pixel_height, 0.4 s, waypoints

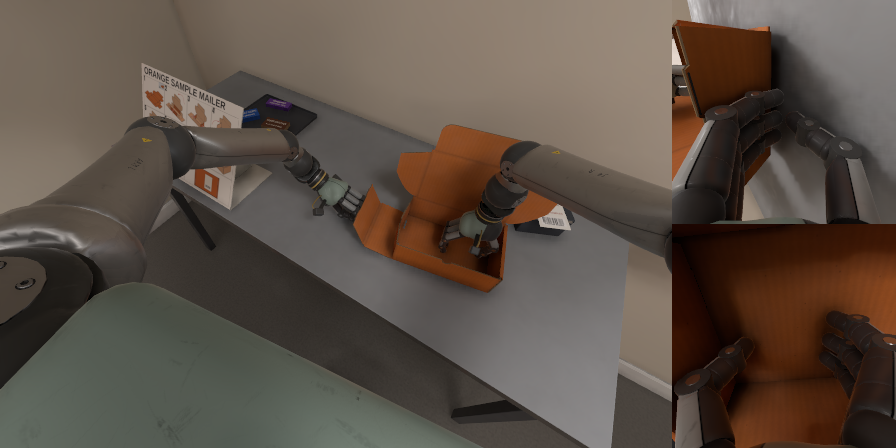R 346 671 399, -1 100 0, -92 -1 40, 68, tips 0 -40 144, 23 48 146, 0 46 146, -23 44 146. L 69 665 499, 72 61 -32, -55 79 26, 2, tips 0 11 145, 23 -9 147, 0 -9 146, -23 -8 146. Base. Head 24 54. Camera 691, 0 81 58, 100 0 0

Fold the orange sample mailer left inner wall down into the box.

R462252003499501499502t500497501i500498501m500498501r500499501 L367214048502497504511t500505501i500495500m500492501r500490500 B500500500 E499500
